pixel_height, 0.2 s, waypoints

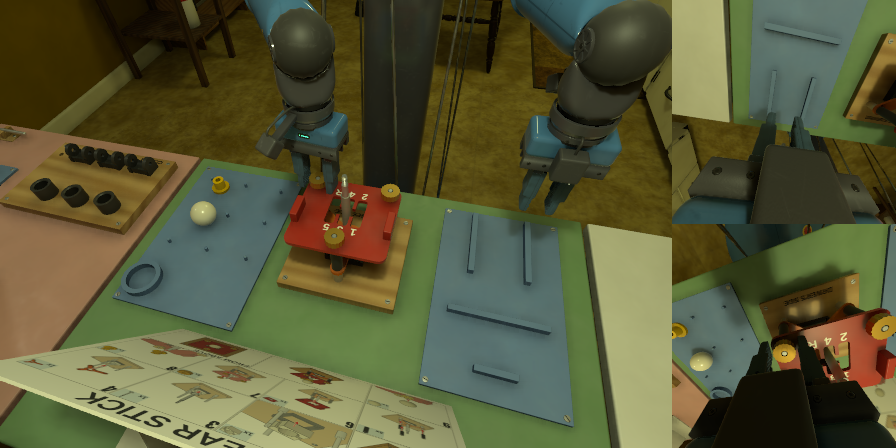R -53 431 446, 0 100 0, 92 0 -39, 39. L 267 411 365, 0 100 0, -96 0 29, 24. Base. Camera 558, -4 77 63, 100 6 0

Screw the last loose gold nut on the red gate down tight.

R317179126500467500481 L537199147 B500500500
